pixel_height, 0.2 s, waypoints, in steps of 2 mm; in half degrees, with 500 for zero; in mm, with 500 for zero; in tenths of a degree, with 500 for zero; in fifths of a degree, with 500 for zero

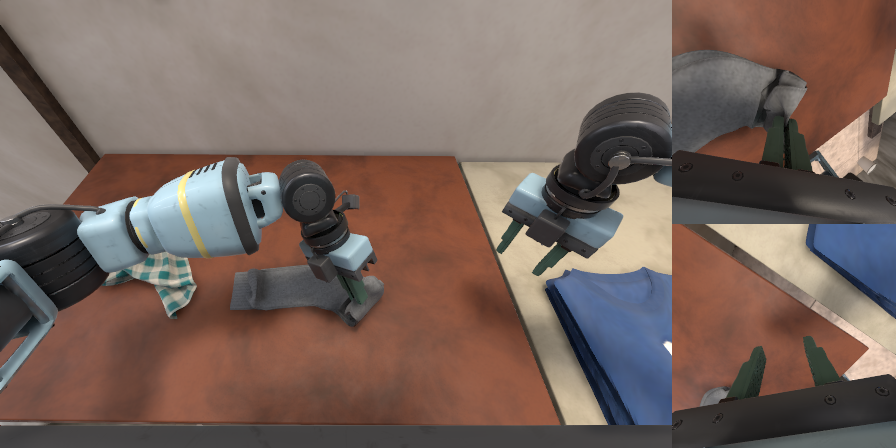R 287 383 257, 0 100 0, 70 0 -71, 46. L 36 461 232, 37 88 -29, 69 -47 -55, 4. Base. Head 0 50. Camera 1342, 0 77 64, 100 0 0

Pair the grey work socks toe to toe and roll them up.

R521254480 L347287441484497482498 B500500500
